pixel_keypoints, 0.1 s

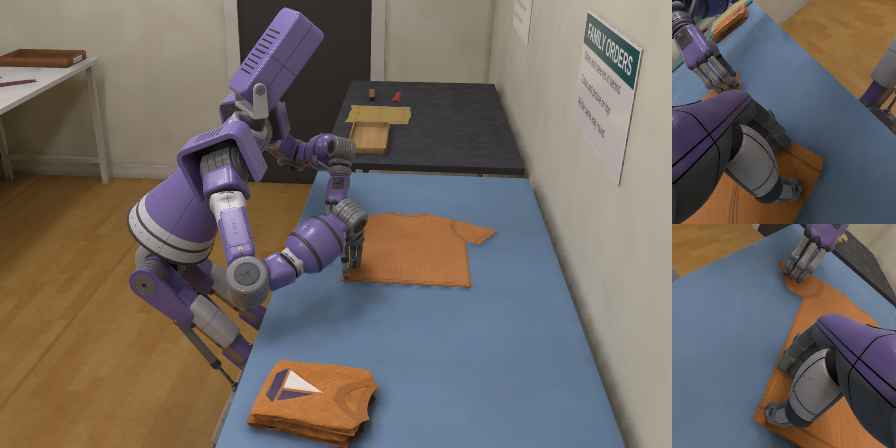R 29 116 1900, 0 91 42, 10 -42 90, 40, tips 15 19 124, 21 74 125, 4 74 125, -12 75 122. L -9 -4 2160, 0 91 42, 10 -41 90, 40, tips 15 -19 124, 21 -74 125, 4 -74 125, -12 -75 122. Base. Camera 1720, 0 -91 -42

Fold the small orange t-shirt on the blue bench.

R510504501510573504511560498t501513498i500493499m500496499r500494500 L496441500497492498495503503t501488498i500505499m500503500r500506500
